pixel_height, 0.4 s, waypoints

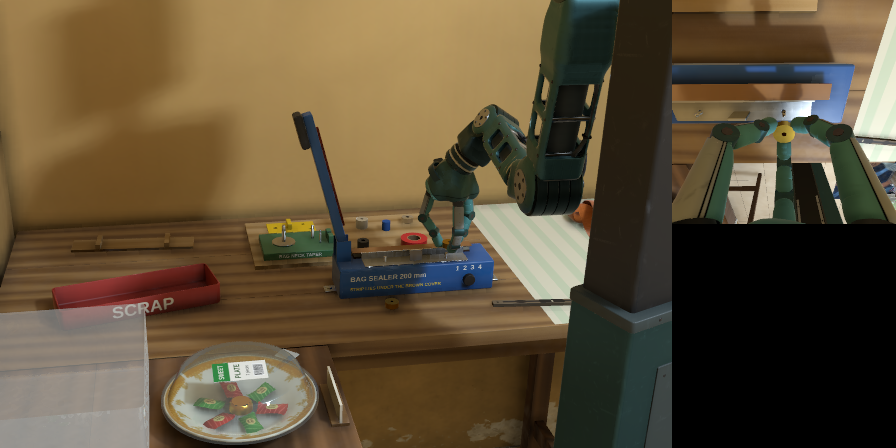R 222 732 1637, 0 100 0, 94 0 -34, 20, tips 0 -18 152, 16 9 152, -16 9 152. Base. Camera 834, 1 39 92, 100 -1 0

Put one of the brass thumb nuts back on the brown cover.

R447238103500499501485t500512494i485491491m516491492 B500500500
